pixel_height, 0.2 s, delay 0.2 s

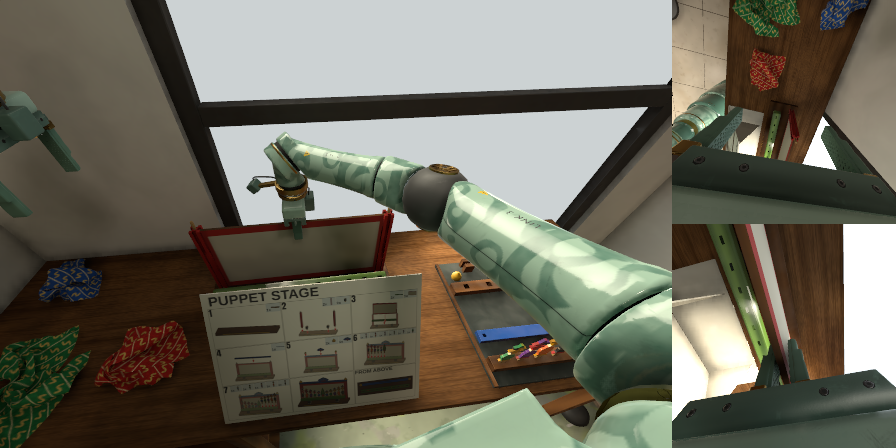R -94 464 457, 0 100 0, -13 0 99, 13. L -456 237 338, -1 100 0, -13 0 99, 110. Base. Camera 687, 0 69 72, 100 0 0

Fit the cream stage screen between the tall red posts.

R297231223500500500487 L045183450 B500500500
